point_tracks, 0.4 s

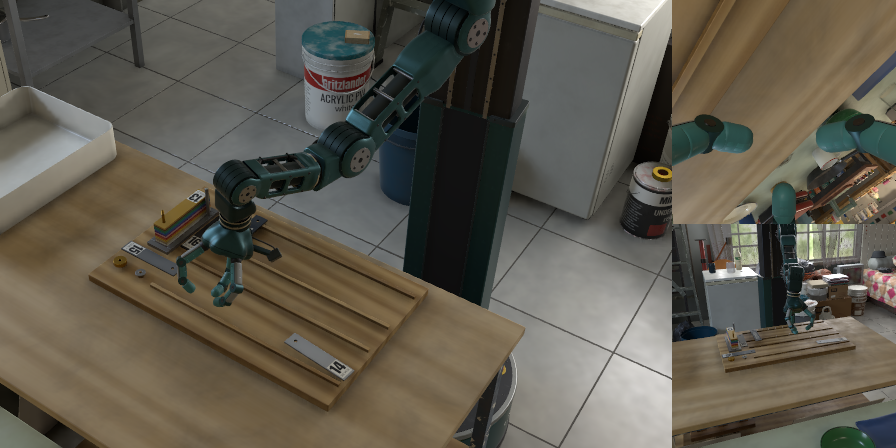R -242 138 1692, -37 92 12, -29 1 -96, 51, tips 0 -33 138, 30 17 139, -29 17 138. Base. Camera 1326, 3 -77 -64
0: (228.9, 238.2, 1.677)
1: (213.8, 295.2, 1.726)
2: (197.6, 298.6, 1.658)
3: (0.000, -0.033, 0.138)
4: (0.030, 0.017, 0.139)
5: (-0.029, 0.017, 0.138)
base: (0.000, 0.000, 0.000)

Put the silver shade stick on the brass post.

0: (258.2, 261.4, 1.652)
1: (247.5, 317.7, 1.708)
2: (255.5, 330.1, 1.642)
3: (0.000, -0.034, 0.138)
5: (-0.029, 0.017, 0.139)
